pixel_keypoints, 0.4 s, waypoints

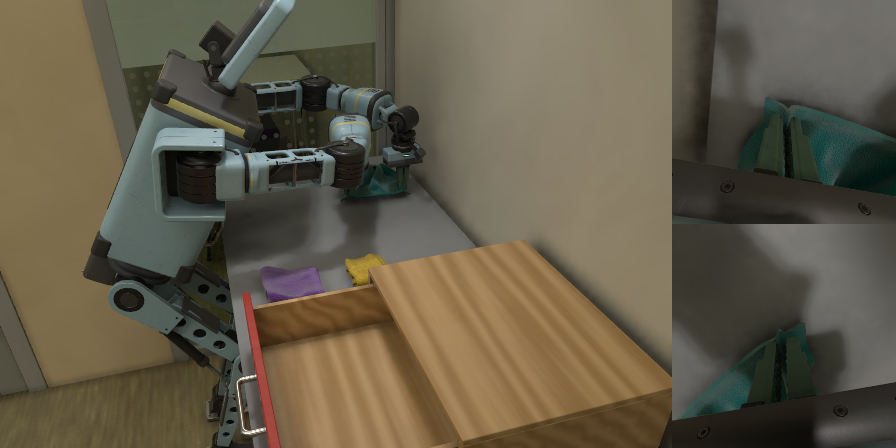R 42 -102 1702, 4 87 50, -93 -15 34, 7. L 204 -121 1723, 4 86 50, -96 18 -22, 4. Base. Camera 793, -5 -87 -50

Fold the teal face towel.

R505357454510416457504415454 L563347459560405460565404459 B500500500
